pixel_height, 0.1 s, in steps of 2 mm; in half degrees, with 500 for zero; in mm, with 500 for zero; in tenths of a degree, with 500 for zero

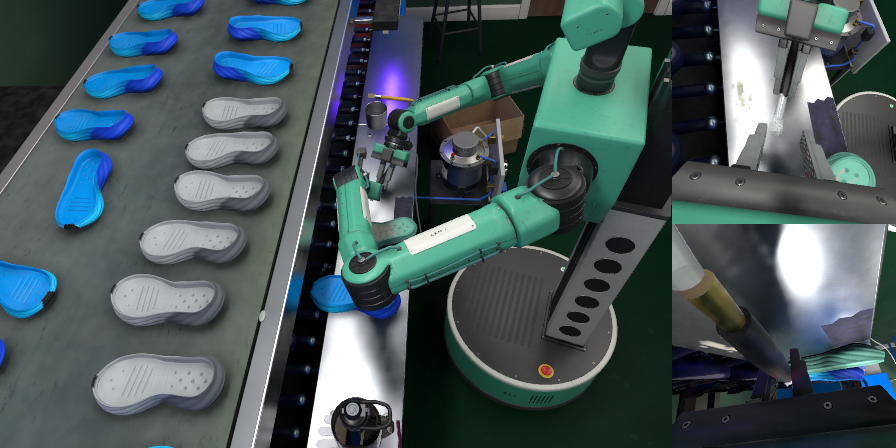R 19 1182 1076, -36 69 -63, 87 0 -50, 15. L -15 1119 992, 24 81 53, 90 2 -44, 40. Base. Camera 1920, -8 78 62, 99 11 0

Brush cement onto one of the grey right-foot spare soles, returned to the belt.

R384172379506488510485 L370197414526486487500 B500500500
